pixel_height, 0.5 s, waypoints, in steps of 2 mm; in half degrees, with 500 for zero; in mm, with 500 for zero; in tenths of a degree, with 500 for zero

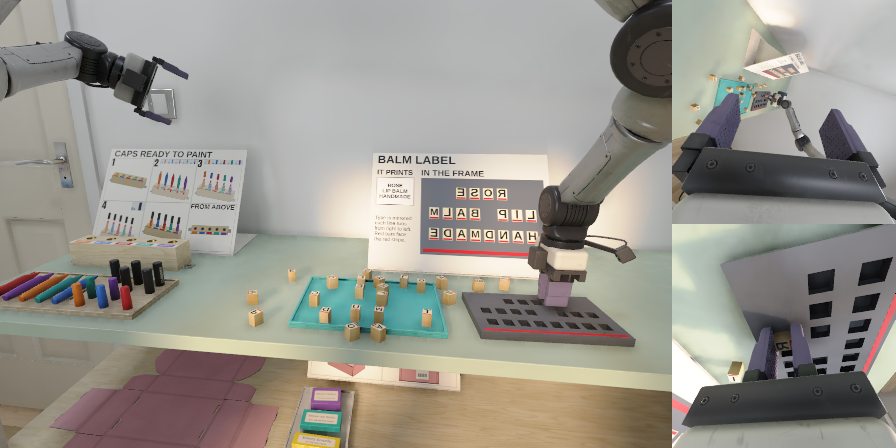R 406 321 648, 0 100 0, -10 0 -99, 19. L -350 -44 862, 85 42 31, 40 -91 12, 94. Base. Camera 1151, 0 27 96, 100 0 0

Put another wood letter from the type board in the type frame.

R552295415500500500515 B500500500
